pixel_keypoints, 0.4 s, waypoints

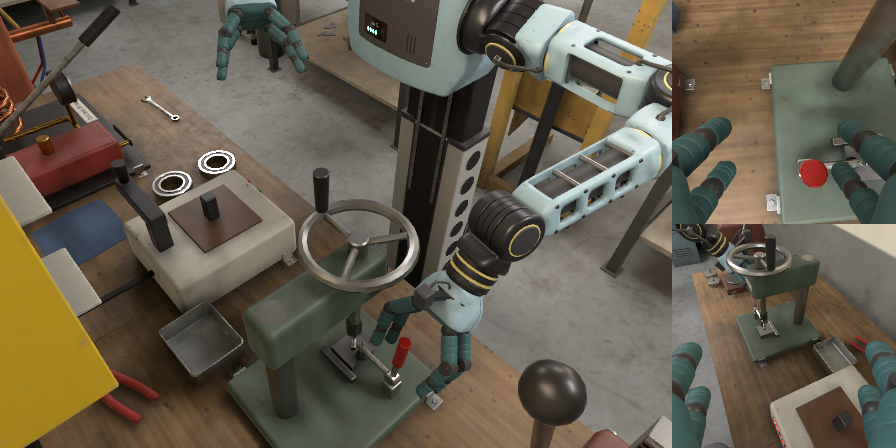R -121 -263 828, 21 95 -23, -96 16 -23, 112, tips 19 -66 131, 19 66 131, -19 66 131, -19 -66 131. L 97 182 679, -49 82 32, -59 -57 57, 74, tips 19 45 131, 19 -45 131, -19 -45 131, -19 45 131. Camera 1646, 0 -70 -71

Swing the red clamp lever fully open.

R413165500464252500385263500 L654651475574717471630801468i500500500m500500500r500500500
